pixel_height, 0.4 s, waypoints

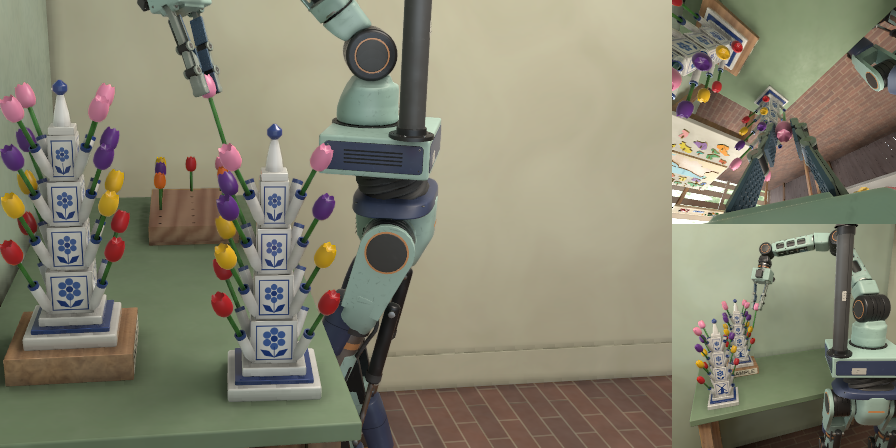R -207 210 1459, 31 92 -25, 44 9 89, 24. Base. Camera 643, 1 29 96, 100 -3 0

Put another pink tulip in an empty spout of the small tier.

R211085440494498496476 B500500500
